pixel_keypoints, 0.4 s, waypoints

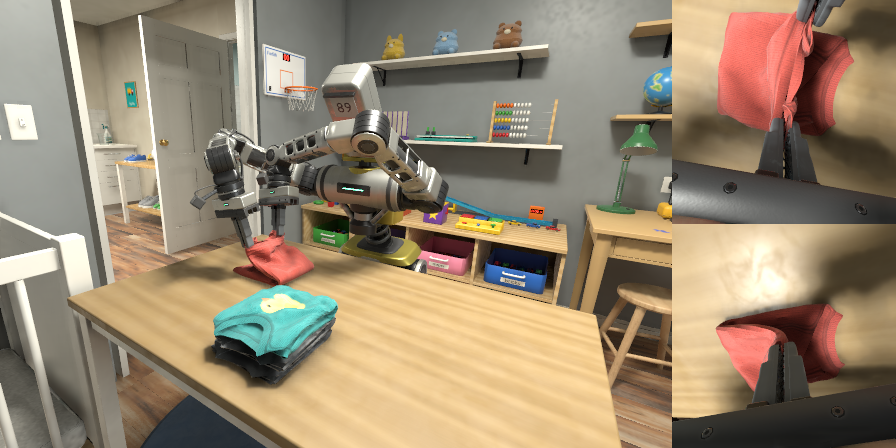R -222 45 848, 22 93 28, -81 2 58, 4. L -161 21 942, 0 100 -6, -84 3 55, 4. Base. Camera 1143, 2 -96 -26

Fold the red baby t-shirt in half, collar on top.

R390483533409548526402548531 L436469528432532528441530524 B500500500
